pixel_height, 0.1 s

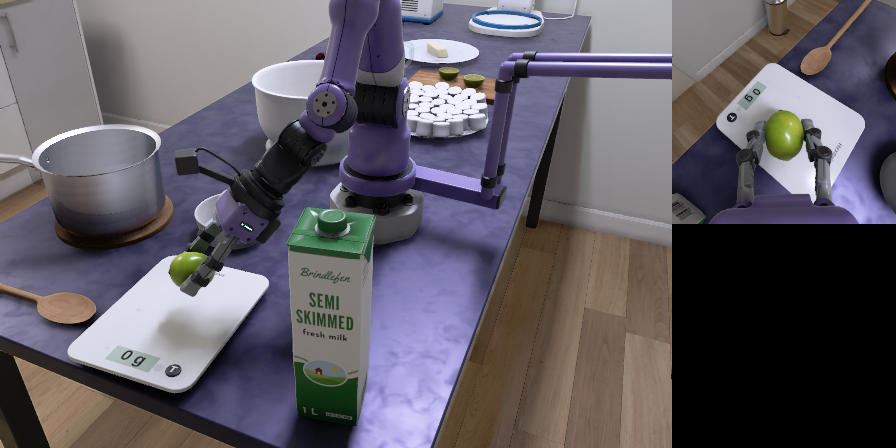R -178 428 573, -67 71 -22, -32 0 95, 42. Camera 509, 0 53 85, 100 0 0

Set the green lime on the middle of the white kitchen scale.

R169280068498500506494
